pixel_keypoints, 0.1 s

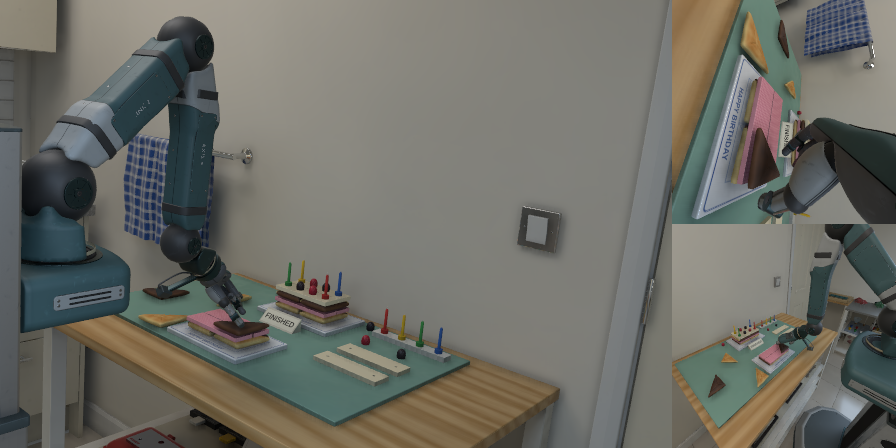R -201 190 1451, 53 82 21, -8 -20 98, 40, tips 15 9 125, 15 85 126, 6 43 74. Base. Camera 572, 10 -98 -19

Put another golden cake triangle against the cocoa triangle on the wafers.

R373557506403632509404620505t500500500m500500499 B500500500
